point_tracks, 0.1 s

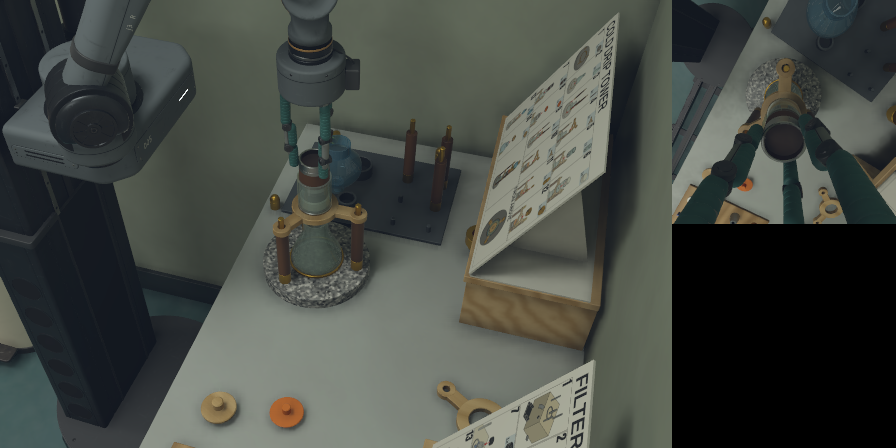R -35 -106 1261, 0 70 71, 52 -61 60, 48. Camera 1852, 0 -70 -72
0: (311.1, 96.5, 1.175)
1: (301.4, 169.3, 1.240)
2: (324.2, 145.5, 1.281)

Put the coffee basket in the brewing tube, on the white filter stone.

0: (311.0, 99.6, 1.178)
1: (302.4, 171.1, 1.245)
2: (323.2, 149.2, 1.282)
